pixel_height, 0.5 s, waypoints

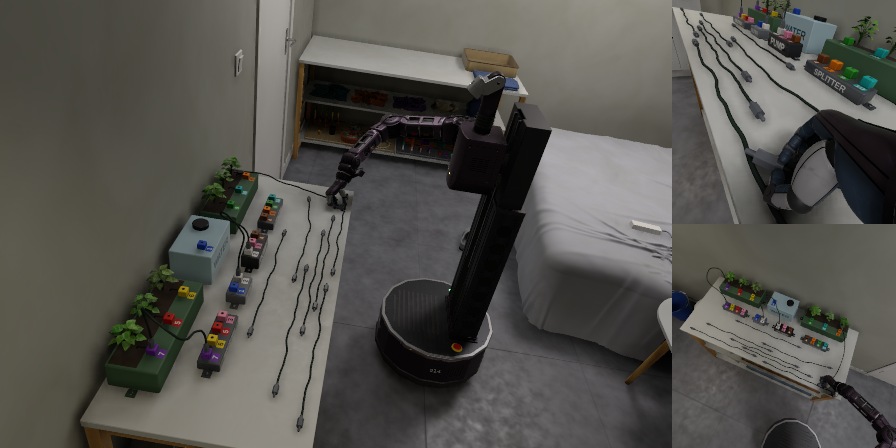R 134 1077 1664, 24 89 -40, -86 0 -52, 4, tips 15 22 91, 16 42 92, 5 36 62, -8 34 56, -18 33 50. Base. Camera 1075, 7 57 82, 99 -12 0

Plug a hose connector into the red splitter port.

R337207002500500500496t501520491i503485488m500500496r500500497l500500498 B500500500
